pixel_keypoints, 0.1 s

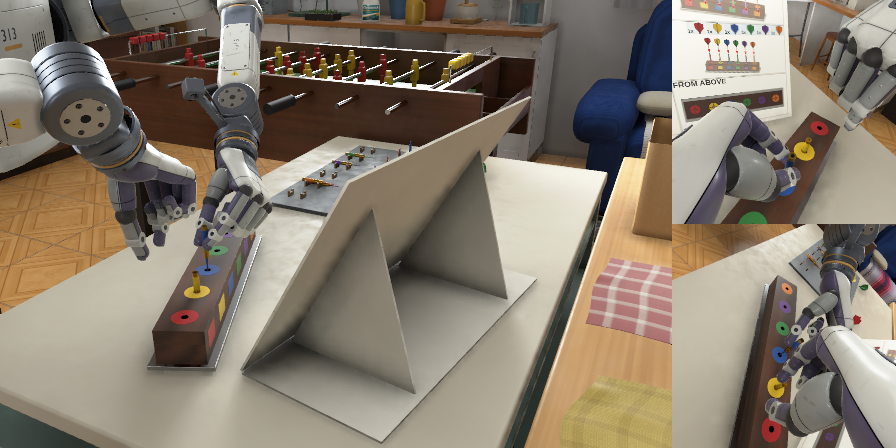R -217 21 748, 0 92 39, 30 -38 88, 10, tips 15 29 124, 15 64 125, 6 43 74, -10 40 66, -22 39 60. L -170 19 846, -47 85 -22, -74 -25 63, 0, tips 15 -38 125, 16 -55 126, 7 -44 66, -10 -42 59, -21 -41 54. Base. Camera 448, 0 -92 -40

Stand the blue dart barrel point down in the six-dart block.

R302377500309532503321518497t500500500i500500500m500500499r500500500l500500500 L416416502t501491497i502509497m500500501r500500500l500500500 B500500500
